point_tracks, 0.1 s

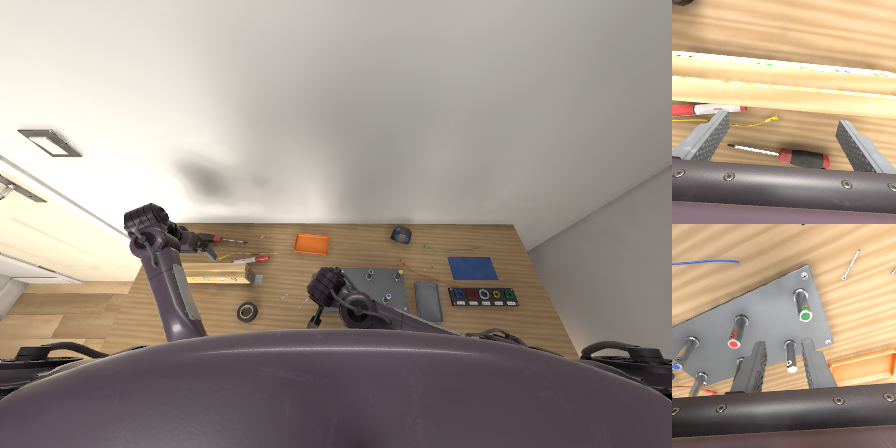R -4 199 665, 7 33 94, -94 -28 17, 35. L -448 103 708, 0 54 84, -100 0 0, 110. Base. Head 0 57. Camera 785, 0 -54 -84
0: (329.7, 288.0, 0.552)
1: (342.4, 293.4, 0.660)
2: (324.8, 287.1, 0.669)
10: (169.6, 237.2, 0.607)
11: (172.7, 255.7, 0.708)
12: (213.8, 255.7, 0.708)
base: (0.000, 0.000, 0.000)
head: (0.001, 1.001)

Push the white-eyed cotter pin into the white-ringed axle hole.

0: (309.1, 281.0, 0.586)
1: (320.0, 294.1, 0.685)
2: (309.9, 286.9, 0.697)
10: (169.6, 237.2, 0.607)
11: (172.7, 255.6, 0.709)
12: (213.8, 255.7, 0.708)
